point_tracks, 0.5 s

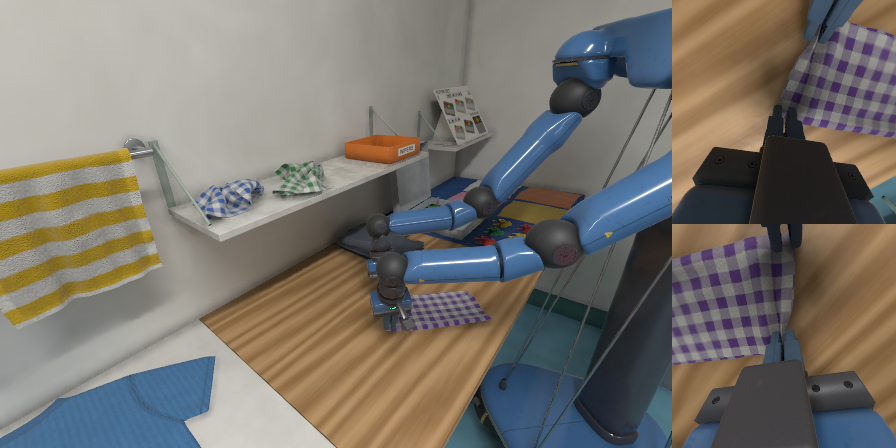R 157 226 967, 14 98 13, -99 14 -3, 8. L 144 268 854, 8 75 66, 99 -13 3, 8. Base. Camera 1408, -6 -91 -41
0: (381.5, 258.9, 0.952)
1: (390.5, 296.1, 0.967)
2: (381.7, 297.5, 0.966)
10: (389.9, 295.4, 0.775)
11: (393.3, 321.1, 0.855)
12: (383.1, 322.5, 0.854)
base: (0.000, 0.000, 0.000)

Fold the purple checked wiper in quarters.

0: (381.7, 260.1, 0.954)
1: (390.7, 297.2, 0.969)
2: (382.1, 298.5, 0.969)
10: (393.1, 297.3, 0.778)
11: (401.9, 321.9, 0.858)
12: (380.2, 325.0, 0.856)
